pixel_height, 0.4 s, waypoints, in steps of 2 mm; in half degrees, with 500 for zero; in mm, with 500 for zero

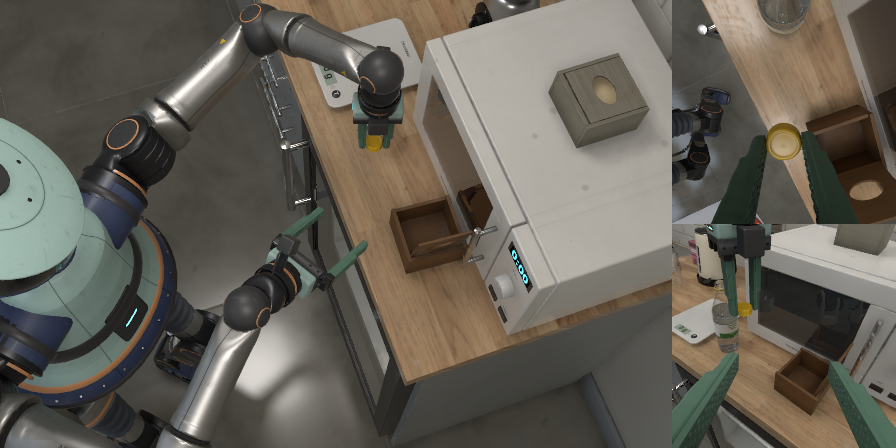R 15 1308 527, 58 42 70, 77 -1 -64, 80. L 79 1368 722, 0 100 1, 100 0 1, 31. Camera 2507, 1 92 38, 100 -1 0

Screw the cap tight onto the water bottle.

R337231600 L376108595500465500470
